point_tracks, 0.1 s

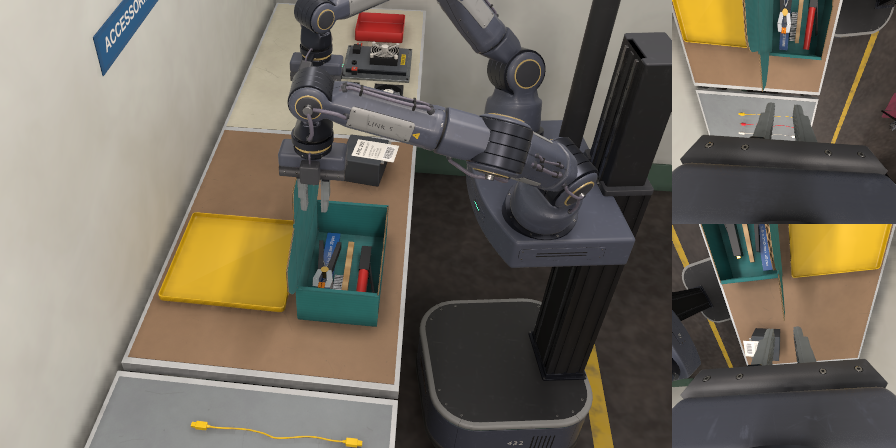R -41 -268 1598, 1 74 67, -99 -9 11, 26. L -38 -37 1255, 0 74 67, 99 9 -10, 25. Base. Camera 1199, 0 -74 -67
0: (315.6, 57.3, 1.518)
1: (327.0, 105.6, 1.596)
2: (306.9, 104.2, 1.601)
10: (311.9, 147.2, 1.174)
11: (326.1, 203.1, 1.253)
12: (301.1, 201.0, 1.257)
base: (0.000, 0.000, 0.000)

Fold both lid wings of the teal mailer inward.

0: (315.9, 68.0, 1.535)
1: (327.2, 115.2, 1.613)
2: (307.4, 113.8, 1.618)
10: (312.5, 159.6, 1.192)
11: (326.4, 214.0, 1.270)
12: (301.7, 211.8, 1.275)
base: (0.000, 0.000, 0.001)
